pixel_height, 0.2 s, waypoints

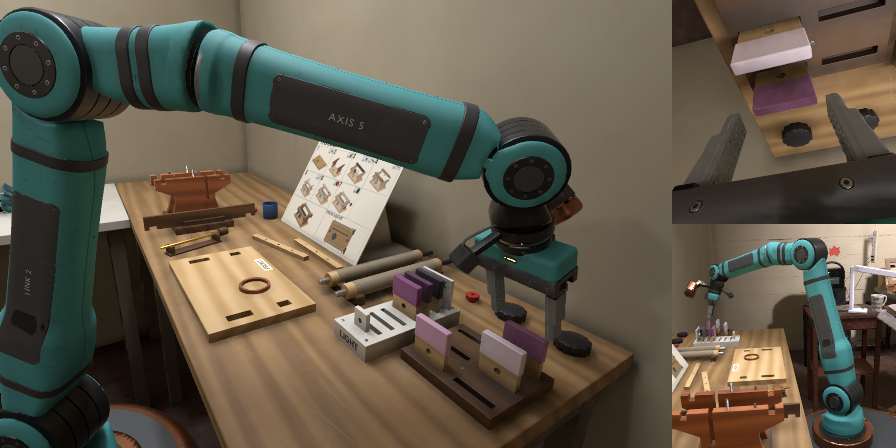R 263 277 470, 26 95 17, -54 0 84, 70. Camera 386, 1 31 95, 100 -2 0

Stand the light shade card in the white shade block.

R523317104500500500499
